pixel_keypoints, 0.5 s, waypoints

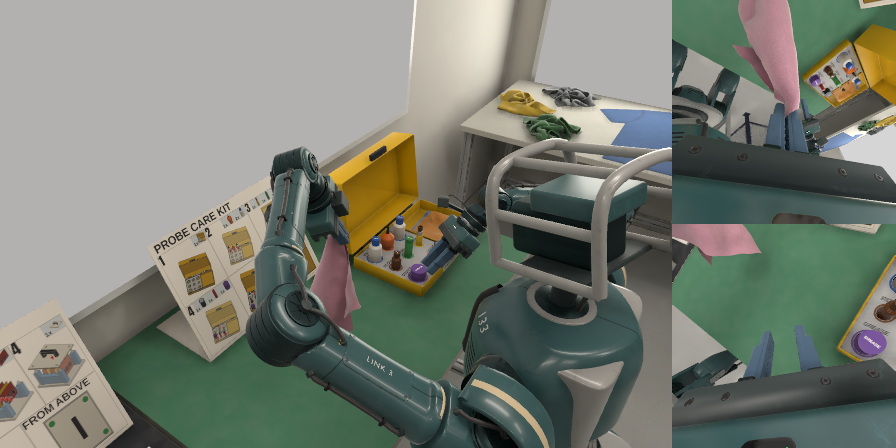R 221 96 1267, -65 72 25, -13 -42 90, 28. L 12 25 1042, 38 56 74, 1 -80 60, 2. Base. Camera 1753, 0 -83 -56

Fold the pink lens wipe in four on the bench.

R623528491590591475579574472 L471472501502515498504523501 B500500500
